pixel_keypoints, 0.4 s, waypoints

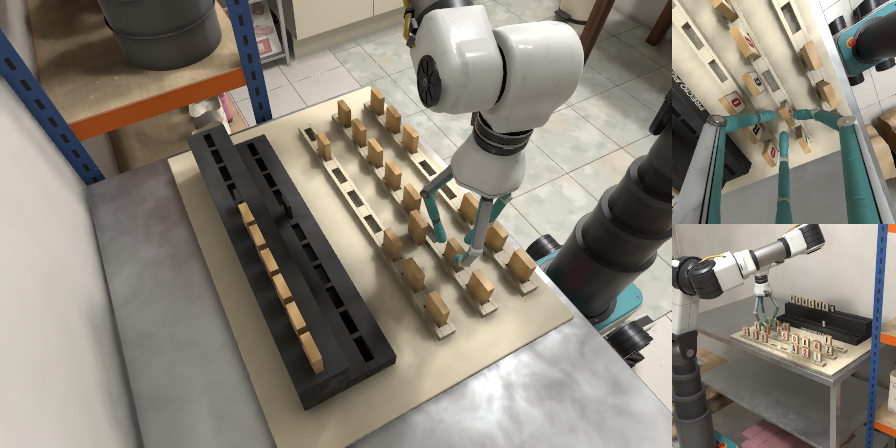R 178 29 653, -1 61 79, 84 44 -32, 32, tips 0 -22 200, 19 11 199, -20 11 199. Base. Camera 1457, -5 -58 -81

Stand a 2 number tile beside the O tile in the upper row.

R636459524605529517627545525t500509500i493496500m507496500 B500500500
